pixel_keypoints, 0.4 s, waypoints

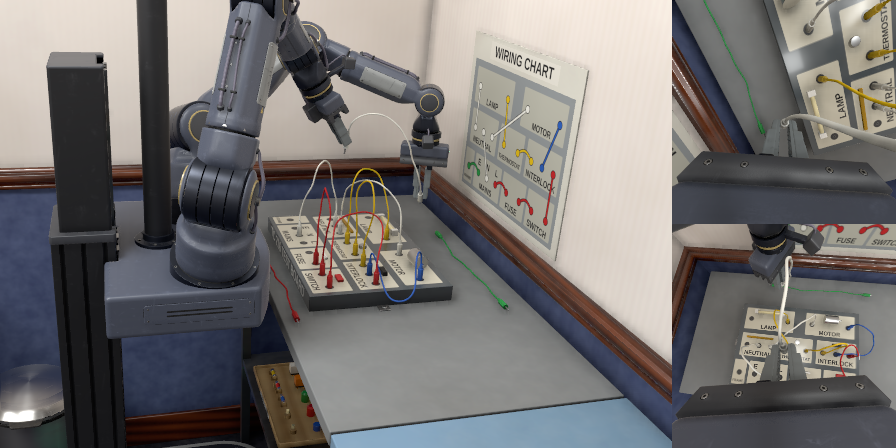R 17 -187 1723, 42 73 54, 45 35 -82, 11. L 203 -74 1878, -6 94 33, -99 -10 13, 11. Base. Camera 750, 6 -93 -37

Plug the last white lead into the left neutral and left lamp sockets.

R472294541496351538501354544 L557360548553433528560433532 B500500500
